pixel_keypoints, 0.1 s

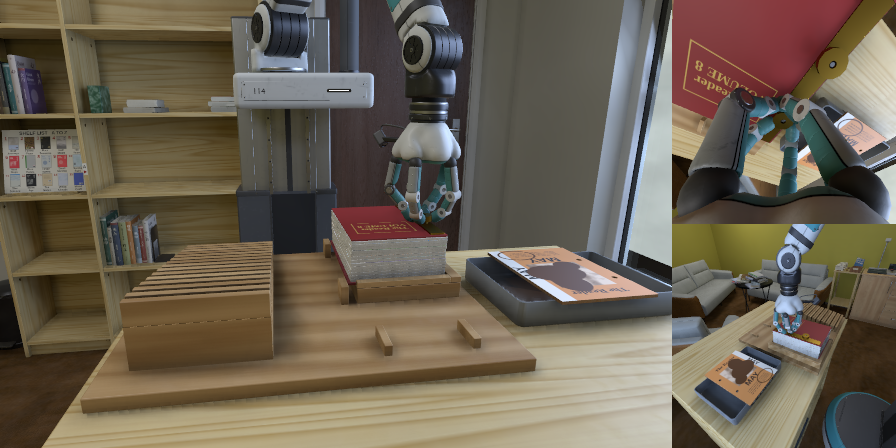R 142 -16 718, 0 96 27, 98 6 -20, 19, tips 0 -19 144, 6 -15 148, 12 -4 144, -1 21 143, -20 -3 143. Base. Camera 303, -1 -96 -26

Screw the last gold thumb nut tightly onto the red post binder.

R590374502579484496592484508t500515492i475521479m478490485r502478489l517502491 B500500500
